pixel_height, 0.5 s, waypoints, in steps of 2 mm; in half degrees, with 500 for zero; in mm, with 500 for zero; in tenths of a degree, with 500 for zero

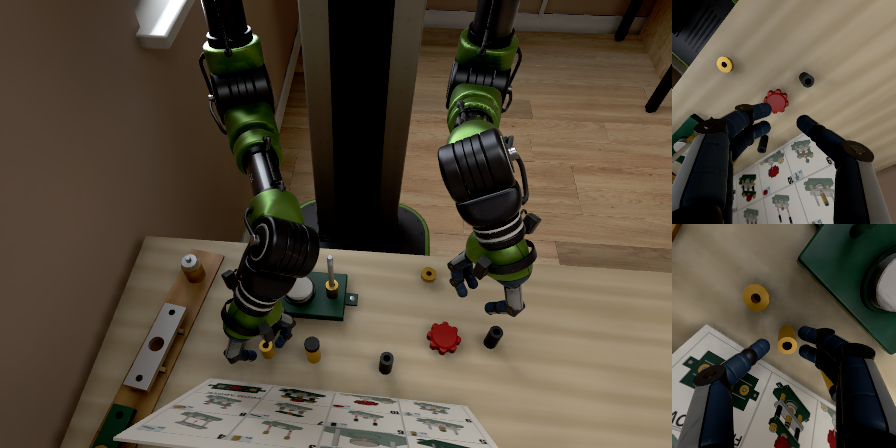R -136 753 309, 0 100 0, 78 0 63, 31, tips 0 -25 146, 12 24 147, -12 24 147. L 202 644 340, 0 100 0, 63 0 -78, 28, tips 0 23 145, 12 -22 146, -12 -22 147. Base. Camera 1542, -2 80 59, 100 2 0

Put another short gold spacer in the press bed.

R263344393500500500469t500510500i500489500m500489500 Lt500500500i500500500m500500500
